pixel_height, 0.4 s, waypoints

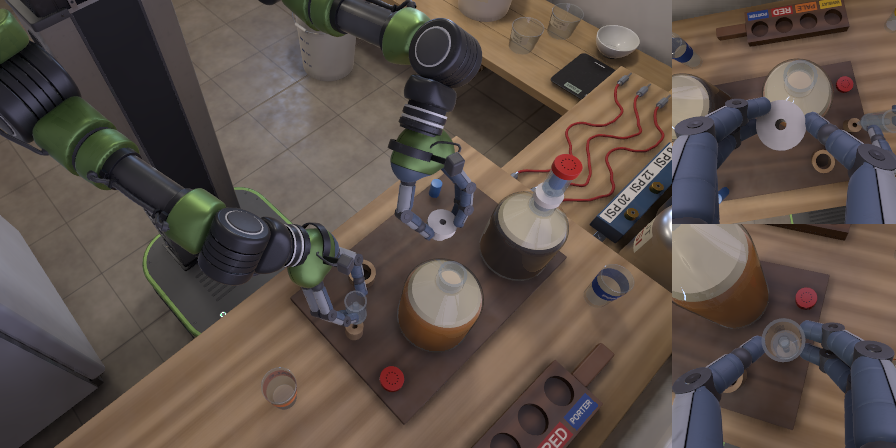R 18 702 282, 52 80 -29, -48 0 -88, 28, tips 0 -24 145, 12 22 146, -12 21 146. L 150 604 368, 34 82 -47, -88 10 -46, 33, tips 0 26 145, 12 -20 145, -12 -29 147. Base. Camera 853, -1 86 52, 100 1 0

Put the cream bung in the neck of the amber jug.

R352301151500500500485t500507498i500493498m500494499 L439240254500505500485t500492498i500501500m500512497 B500500500
